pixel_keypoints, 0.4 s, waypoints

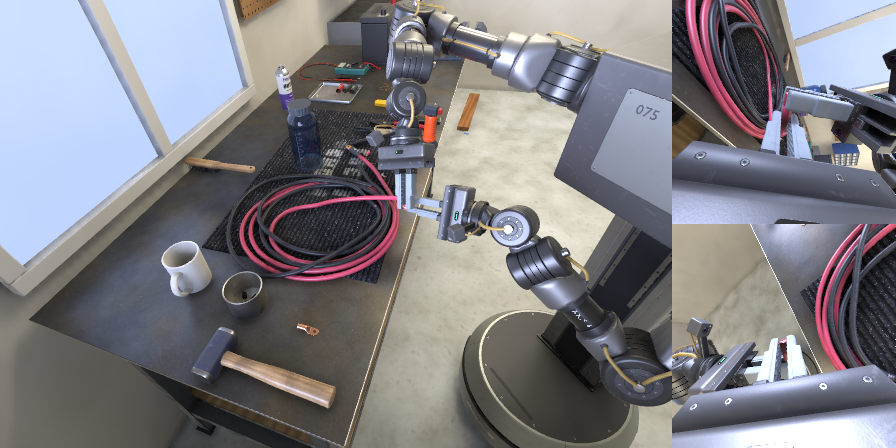R 149 -44 761, 3 99 12, -74 -6 67, 10. L 172 -42 787, -77 -22 61, 8 -97 -24, 10. Camera 646, -9 -72 -69

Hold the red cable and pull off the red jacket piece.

R568382494573468498564468489 L630486501576464502575477499
